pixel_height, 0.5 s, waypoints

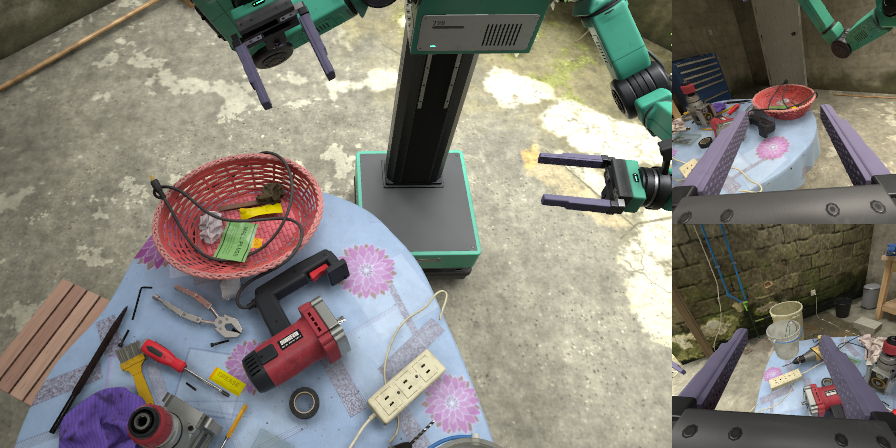R -51 460 489, 38 18 -91, -91 25 -33, 80. L 353 661 485, -98 7 17, 17 8 98, 80. Camera 936, 0 86 51, 100 0 0

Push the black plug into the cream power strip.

R326137424514490550500 L547177274
